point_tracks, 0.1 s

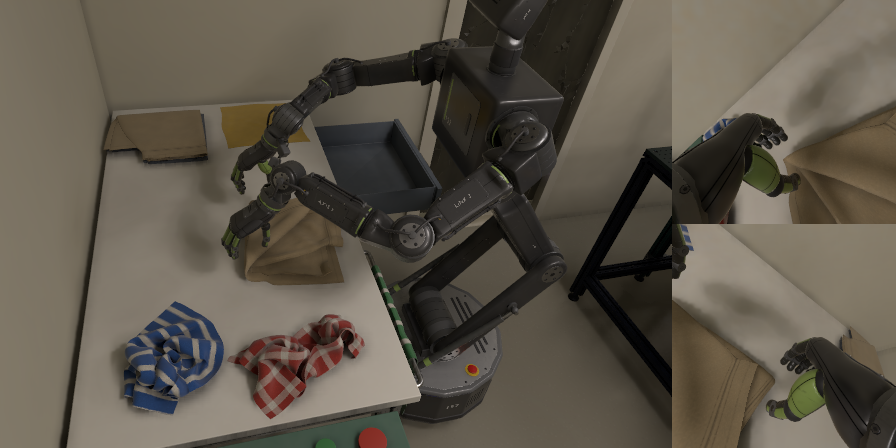R -221 -100 1418, 1 74 67, -99 9 -9, 57, tips 15 10 125, 21 83 126, 4 80 125, -12 82 122, -27 83 109. L -206 50 1247, 1 74 67, 98 -15 15, 54, tips 15 -14 124, 21 -82 125, 4 -84 125, -13 -84 122, -28 -86 109. Base. Camera 1759, 6 -75 -66
0: (249.1, 149.9, 1.338)
1: (268.4, 185.4, 1.422)
2: (240.2, 187.8, 1.415)
3: (0.015, 0.010, 0.125)
4: (0.021, 0.083, 0.126)
5: (0.004, 0.080, 0.125)
6: (-0.012, 0.082, 0.122)
7: (-0.027, 0.083, 0.109)
10: (242.8, 205.6, 1.167)
11: (264.8, 241.3, 1.252)
12: (233.8, 246.2, 1.241)
13: (0.015, -0.014, 0.124)
14: (0.021, -0.082, 0.125)
15: (0.004, -0.084, 0.125)
16: (-0.013, -0.084, 0.122)
17: (-0.028, -0.086, 0.109)
base: (0.000, 0.000, 0.000)

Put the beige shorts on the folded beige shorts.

0: (248.7, 155.3, 1.344)
1: (267.1, 190.5, 1.427)
2: (241.2, 192.6, 1.422)
3: (0.015, 0.013, 0.125)
4: (0.021, 0.081, 0.126)
6: (-0.012, 0.080, 0.122)
7: (-0.027, 0.082, 0.109)
10: (240.6, 210.8, 1.179)
11: (263.5, 245.2, 1.266)
12: (231.3, 250.7, 1.253)
13: (0.015, -0.010, 0.124)
14: (0.021, -0.083, 0.126)
17: (-0.028, -0.087, 0.109)
